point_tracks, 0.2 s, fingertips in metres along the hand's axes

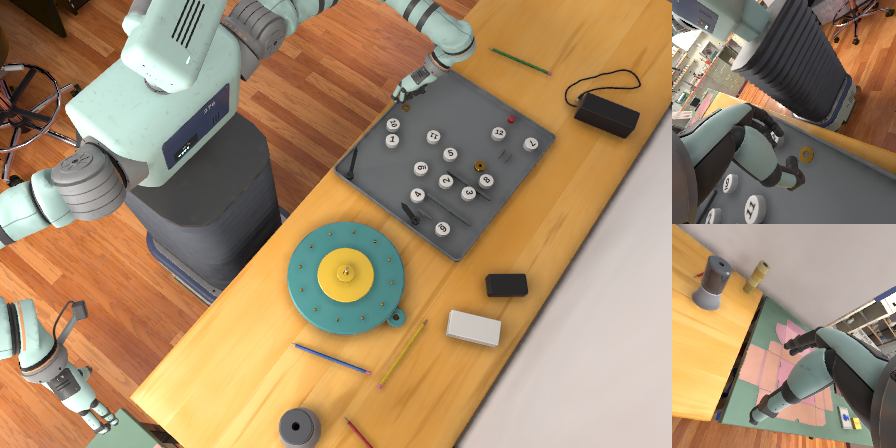R -392 286 892, 0 39 92, 54 78 -33, 81, tips 13 -10 103, 18 89 104, 3 90 105. L 186 -322 1390, -1 39 92, 89 -42 19, 20, tips 13 -17 91, 14 -62 92, 5 -37 63. Base. Camera 1198, 1 -39 -92
0: (64.5, 387.5, 0.782)
1: (86.3, 369.2, 0.909)
2: (110.2, 422.7, 0.875)
3 thumb: (0.013, -0.010, 0.103)
4 index: (0.018, 0.089, 0.104)
5 middle: (0.003, 0.090, 0.105)
10: (414.0, 67.6, 1.280)
11: (413.7, 95.2, 1.394)
12: (400.4, 101.0, 1.386)
13 thumb: (0.013, -0.017, 0.091)
14 index: (0.014, -0.062, 0.092)
15 middle: (0.005, -0.037, 0.063)
base: (0.000, 0.000, 0.000)

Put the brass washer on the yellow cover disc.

0: (64.6, 387.6, 0.782)
1: (86.4, 369.2, 0.909)
2: (110.2, 422.8, 0.876)
10: (413.2, 69.6, 1.287)
11: (413.4, 97.0, 1.401)
12: (400.1, 102.8, 1.393)
15 middle: (0.005, -0.037, 0.062)
